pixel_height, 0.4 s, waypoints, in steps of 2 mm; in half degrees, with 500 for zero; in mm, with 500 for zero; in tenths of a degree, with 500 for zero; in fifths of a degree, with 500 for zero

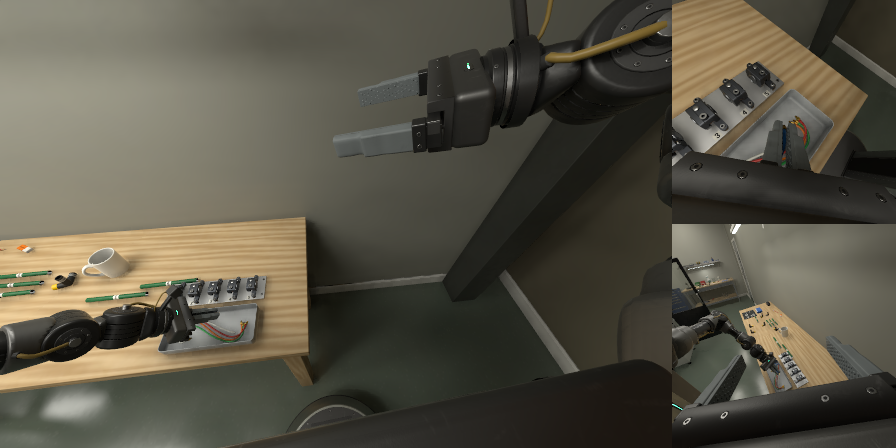R 27 103 266, -92 29 27, 26 -7 96, 110. L -367 673 264, 53 73 42, 62 0 -79, 7. Base. Head -9 47. Camera 1629, 0 73 69, 100 0 0

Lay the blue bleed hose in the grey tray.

R358116763500500500500 L241320444499500500493 B500500500
